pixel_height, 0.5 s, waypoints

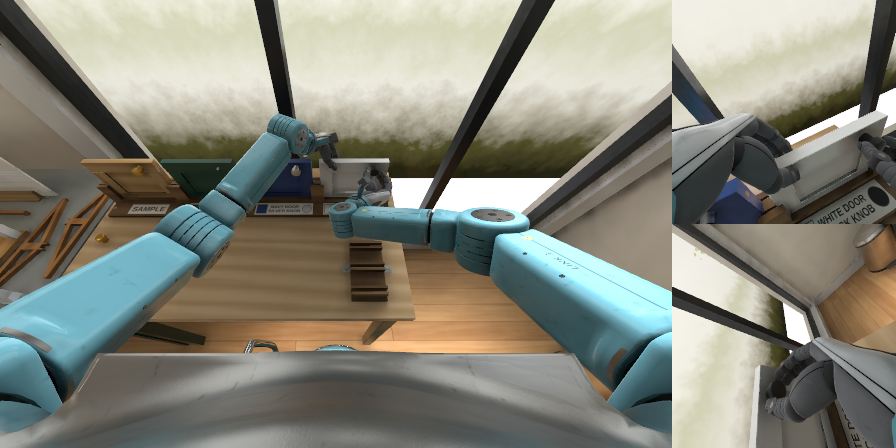R 116 469 496, -1 0 100, 86 51 1, 30, tips 15 24 125, 24 69 125, 6 69 126. L -6 461 532, 42 91 0, 0 0 -100, 13, tips 15 -33 124, 24 -60 125, 6 -61 125. Base. Head 0 56. Camera 631, 0 83 56, 100 0 0

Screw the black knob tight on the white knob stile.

R373173163501500443475t502518496i499491498m500490497 L333163170500500500487t503474490i497516494m499513494 B500500500
